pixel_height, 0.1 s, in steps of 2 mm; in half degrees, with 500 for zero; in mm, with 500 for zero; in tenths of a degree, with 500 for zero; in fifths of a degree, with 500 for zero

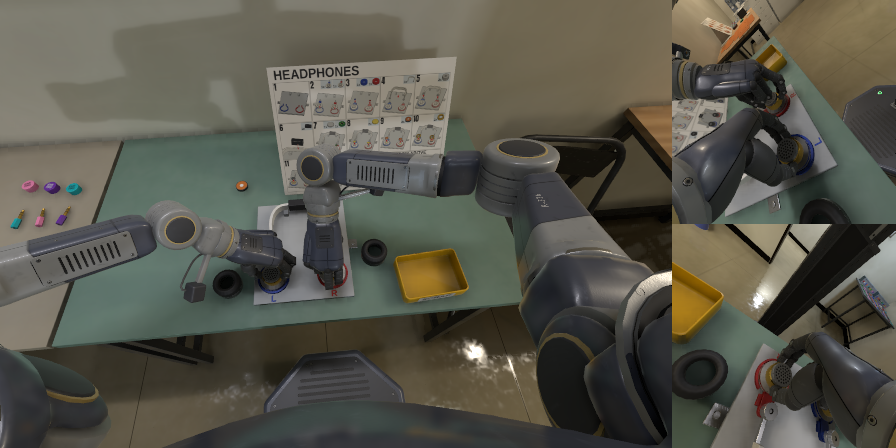R -7 612 243, 0 100 0, 4 0 -100, 35, tips 16 21 124, 24 71 125, 6 71 125, -10 42 56, -22 42 51. L -139 612 232, 0 100 0, -99 0 -13, 35, tips 15 -21 124, 24 -72 125, 6 -71 125, -10 -42 56, -22 -41 51. Base. Head -5 60. Camera 1455, 0 87 50, 100 0 0

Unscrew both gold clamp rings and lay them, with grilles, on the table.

R331267421500461500485t500520496i499491498m500491497r499501499l500500500 L270273421500463500485t501481496i499510498m500508498r500500500l501501501 B500500500 E500499
